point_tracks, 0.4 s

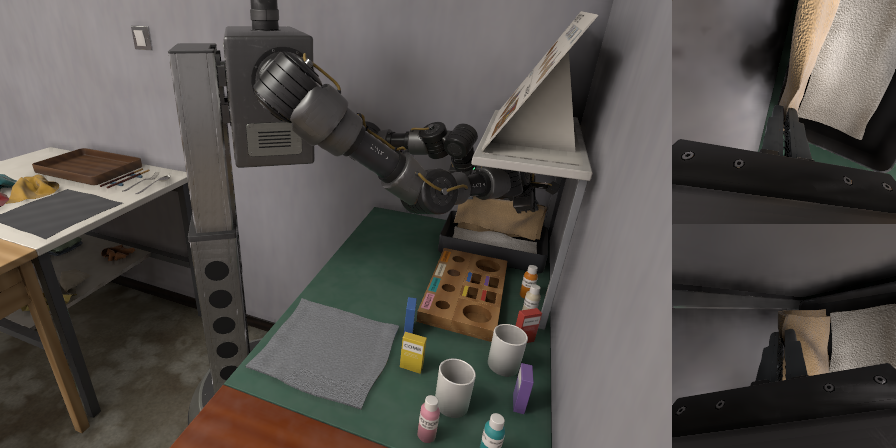R 581 -55 1285, 60 37 71, -16 92 -34, 5. L 413 -93 1350, 33 66 68, -33 75 -57, 4. Base. Camera 668, 1 -89 -45
0: (520.9, 186.9, 1.199)
1: (532.9, 200.5, 1.289)
2: (532.9, 208.4, 1.281)
10: (463.8, 163.9, 1.268)
11: (468.1, 195.8, 1.343)
12: (469.3, 190.2, 1.357)
base: (0.000, 0.000, 0.000)

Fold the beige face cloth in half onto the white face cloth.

0: (519.1, 186.5, 1.212)
1: (532.0, 203.7, 1.297)
2: (532.1, 211.5, 1.285)
10: (461.7, 168.0, 1.276)
11: (467.4, 199.0, 1.350)
12: (468.4, 194.3, 1.362)
